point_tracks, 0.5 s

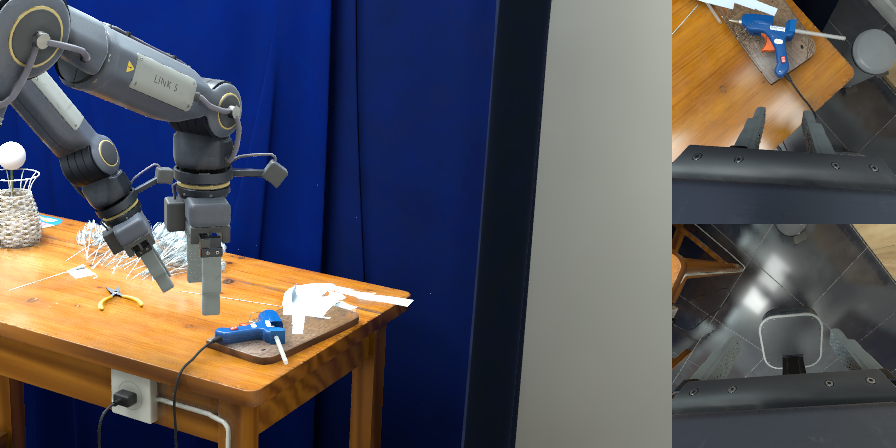R -162 78 1368, -4 96 27, 26 27 -93, 110. L -276 86 1791, 45 82 35, 24 27 -93, 44. Camera 717, 3 -96 -27
0: (202.3, 191.8, 1.335)
1: (194.1, 270.5, 1.428)
2: (210.6, 305.1, 1.308)
10: (123.8, 215.2, 1.749)
11: (164.5, 283.3, 1.761)
12: (160.6, 270.8, 1.821)

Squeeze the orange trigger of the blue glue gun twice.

0: (202.2, 191.7, 1.336)
1: (194.0, 270.4, 1.428)
2: (210.5, 305.0, 1.308)
10: (149.9, 258.0, 1.782)
11: (204.7, 313.2, 1.795)
12: (199.9, 299.6, 1.855)
